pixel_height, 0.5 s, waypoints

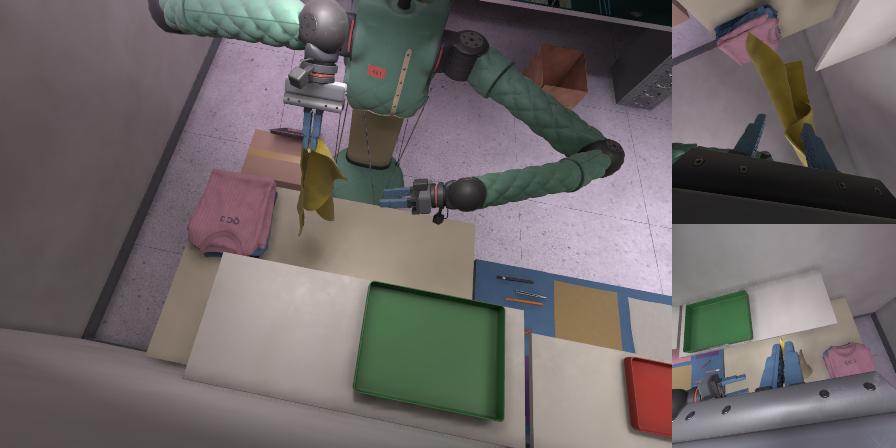R -30 614 425, -12 79 -60, -98 0 19, 4. L 170 878 435, -93 36 11, -30 -54 -79, 50. Camera 1434, 3 93 38, 100 -4 0

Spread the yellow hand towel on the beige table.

R309142819500500500496 L381197566544499501500
